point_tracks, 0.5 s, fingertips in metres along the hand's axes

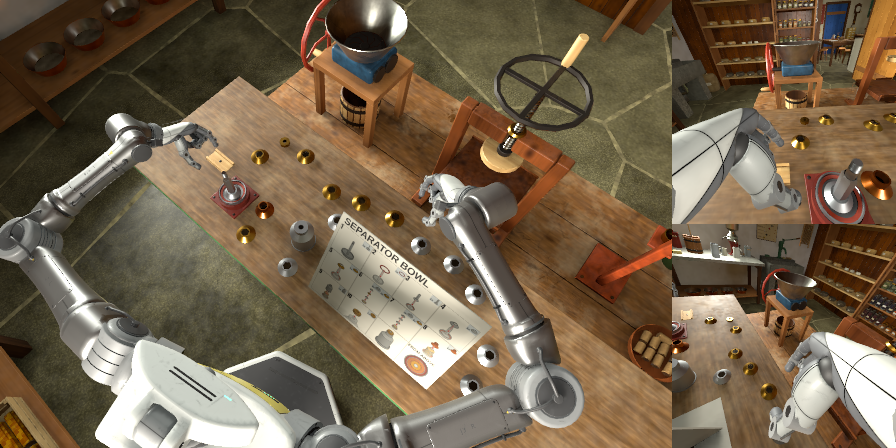R 214 -43 1006, -36 44 82, 2 -88 48, 38, tips 13 13 128, 16 88 128, 7 47 80, -11 44 71. L -386 -208 1215, 45 56 70, -43 82 -37, 47, tips 12 -7 134, 16 -94 135, 6 -47 80, -11 -43 71. Base. Camera 1155, 0 -41 -91
0: (450.7, 179.8, 0.908)
1: (422.9, 215.8, 0.992)
2: (420.9, 195.6, 1.020)
3 thumb: (0.013, 0.013, 0.128)
4 index: (0.016, 0.088, 0.128)
5 middle: (0.007, 0.047, 0.080)
6 ring: (-0.011, 0.044, 0.071)
10: (176.1, 124.1, 1.131)
11: (199.1, 161.9, 1.202)
12: (211.5, 144.8, 1.227)
13 thumb: (0.012, -0.007, 0.134)
14 index: (0.016, -0.094, 0.135)
15 middle: (0.006, -0.047, 0.080)
16 ring: (-0.011, -0.043, 0.071)
base: (0.000, 0.000, 0.000)

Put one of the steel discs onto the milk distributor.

0: (500.2, 212.5, 0.918)
1: (465.9, 243.9, 1.003)
2: (463.4, 222.9, 1.030)
5 middle: (0.007, 0.047, 0.079)
6 ring: (-0.011, 0.044, 0.070)
10: (176.3, 124.1, 1.131)
11: (199.2, 161.9, 1.202)
12: (211.6, 144.8, 1.227)
